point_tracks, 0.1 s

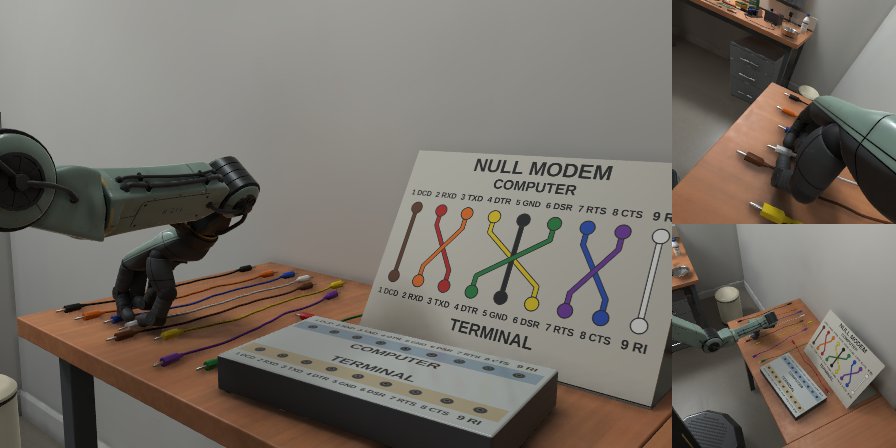R -302 155 1005, -19 98 -4, -75 -12 65, 6, tips 22 39 128, 24 75 131, 8 52 89, -13 48 79. Base. Camera 326, 0 -99 -17
0: (152.0, 247.4, 1.010)
1: (140.8, 327.0, 0.997)
2: (131.4, 323.3, 1.014)
3: (0.022, 0.039, 0.128)
4: (0.024, 0.075, 0.131)
5: (0.008, 0.052, 0.089)
6: (-0.013, 0.048, 0.079)
base: (0.000, 0.000, 0.000)

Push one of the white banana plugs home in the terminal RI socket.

0: (152.0, 247.3, 1.010)
1: (140.8, 326.8, 0.997)
2: (131.6, 323.2, 1.014)
4: (0.024, 0.074, 0.131)
5: (0.008, 0.053, 0.089)
